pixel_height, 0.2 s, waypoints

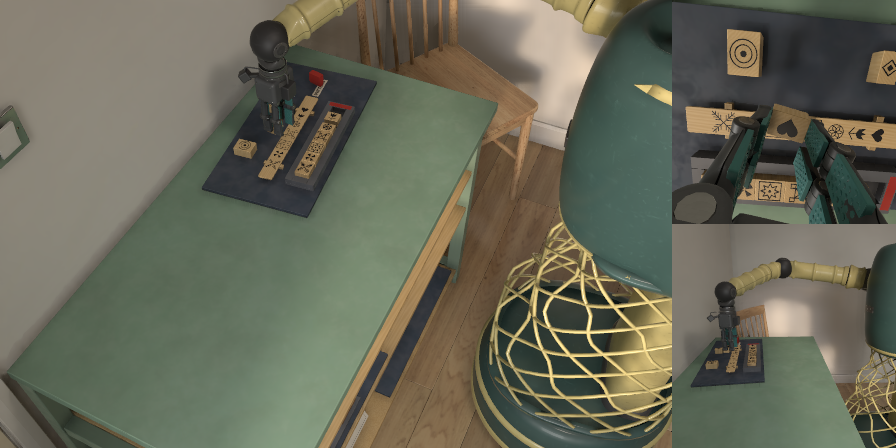R -172 1183 1304, -1 100 1, 53 0 85, 34. Camera 1272, -2 77 64, 100 3 0

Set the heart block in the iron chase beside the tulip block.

R290114088500462499491
